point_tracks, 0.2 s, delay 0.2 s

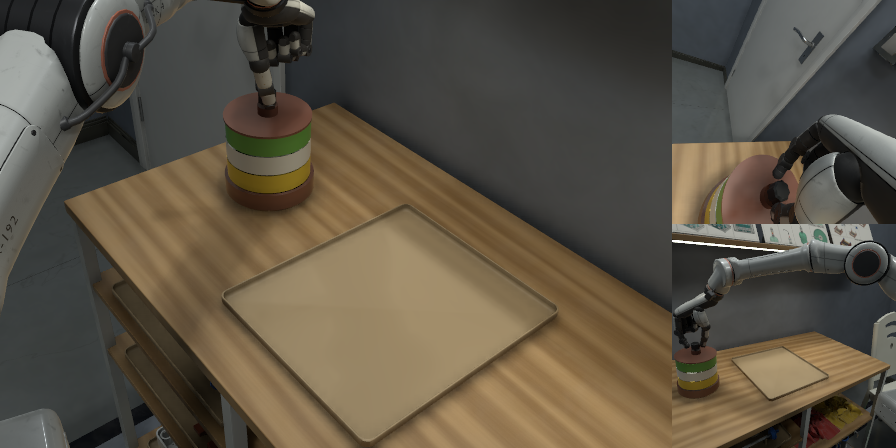R -115 -221 1196, 0 79 62, 5 -62 79, 17, tips 12 38 176, 31 89 179, 9 64 94, -14 59 85, -31 58 76. Camera 1499, 3 -79 -61
0: (259.6, 16.1, 1.122)
1: (263.0, 92.4, 1.181)
2: (265.8, 81.7, 1.210)
3: (0.012, 0.038, 0.176)
4: (0.031, 0.089, 0.179)
5: (0.009, 0.064, 0.094)
6: (-0.014, 0.059, 0.085)
7: (-0.031, 0.058, 0.076)

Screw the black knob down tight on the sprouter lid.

0: (260.1, 15.9, 1.121)
1: (264.1, 89.7, 1.188)
2: (265.6, 83.9, 1.203)
3: (0.005, 0.051, 0.176)
4: (0.038, 0.076, 0.178)
5: (0.009, 0.064, 0.097)
6: (-0.014, 0.058, 0.087)
7: (-0.030, 0.057, 0.078)
